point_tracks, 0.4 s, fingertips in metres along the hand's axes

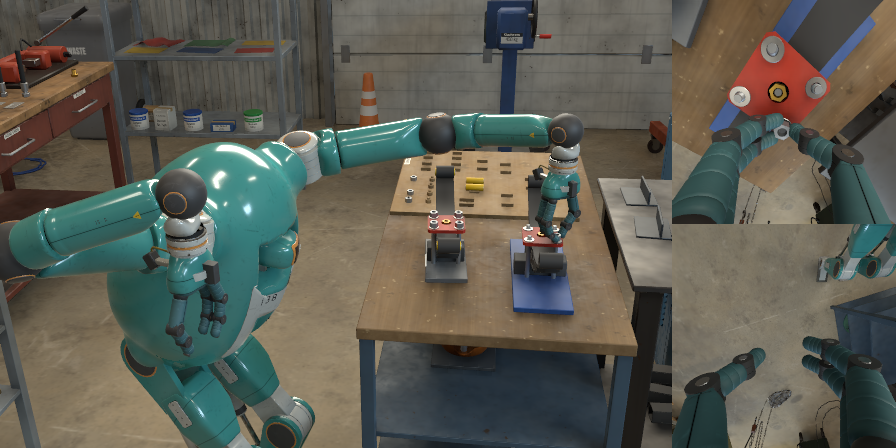R -210 171 1225, 3 91 41, 42 -39 82, 40, tips 0 -29 145, 12 28 146, -12 28 146. L 486 19 1761, 4 91 42, 90 -22 38, 7, tips 0 13 145, 12 -9 147, -12 -14 146. Base. Camera 886, -4 -91 -41
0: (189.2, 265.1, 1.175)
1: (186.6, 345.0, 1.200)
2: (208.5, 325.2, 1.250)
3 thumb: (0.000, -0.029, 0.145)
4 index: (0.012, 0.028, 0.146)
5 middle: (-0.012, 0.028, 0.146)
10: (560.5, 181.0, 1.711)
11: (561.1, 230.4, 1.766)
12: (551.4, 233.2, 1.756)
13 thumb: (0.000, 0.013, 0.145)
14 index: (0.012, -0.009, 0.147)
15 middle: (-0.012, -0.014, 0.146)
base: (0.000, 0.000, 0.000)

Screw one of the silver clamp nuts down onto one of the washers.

0: (189.2, 265.3, 1.175)
1: (186.4, 345.3, 1.200)
2: (208.6, 325.2, 1.250)
5 middle: (-0.012, 0.027, 0.146)
10: (561.0, 181.2, 1.707)
11: (561.4, 232.8, 1.753)
12: (552.1, 231.4, 1.761)
13 thumb: (0.000, -0.001, 0.139)
14 index: (0.012, 0.002, 0.142)
15 middle: (-0.012, -0.002, 0.142)
